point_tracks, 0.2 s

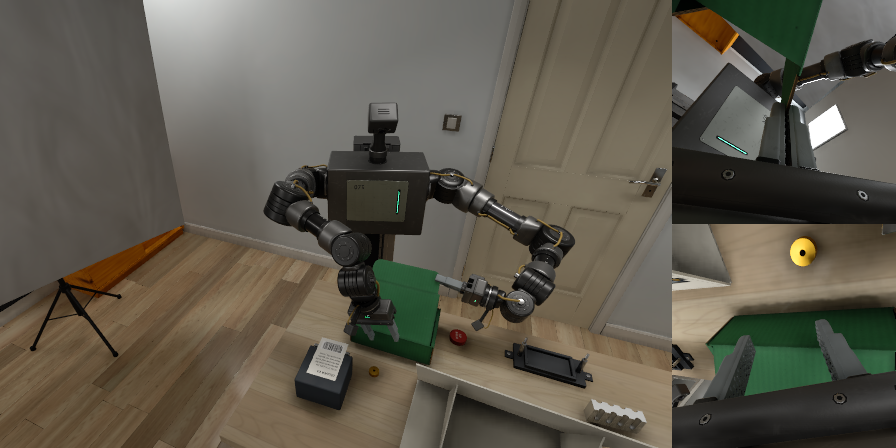R 127 299 946, 37 78 50, -87 10 48, 60. L 300 160 1020, -88 -30 36, -20 -46 -87, 2. Base. Camera 871, -1 -84 -55
0: (367.7, 304.7, 0.886)
1: (396.4, 335.1, 0.927)
2: (368.7, 333.7, 0.965)
10: (481.7, 293.8, 0.976)
11: (439.0, 277.2, 1.010)
12: (438.5, 279.6, 1.029)
base: (0.000, 0.000, 0.000)

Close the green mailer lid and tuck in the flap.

0: (368.1, 307.7, 0.895)
1: (396.6, 337.6, 0.937)
2: (369.1, 336.2, 0.975)
10: (481.8, 294.0, 0.976)
11: (439.0, 277.6, 1.011)
12: (438.6, 279.8, 1.028)
